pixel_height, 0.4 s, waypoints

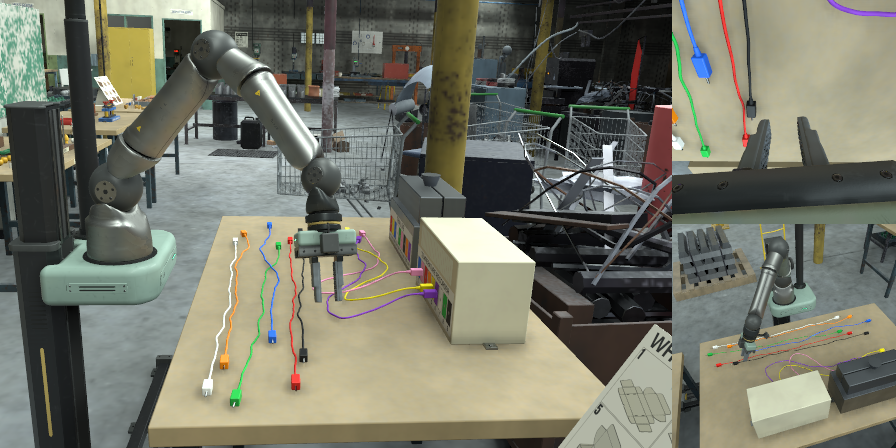R 0 435 1062, 9 92 -37, 97 0 25, 28. Base. Camera 533, 1 27 96, 100 -3 0

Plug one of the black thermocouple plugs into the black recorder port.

R302322068499526500501 B500500500
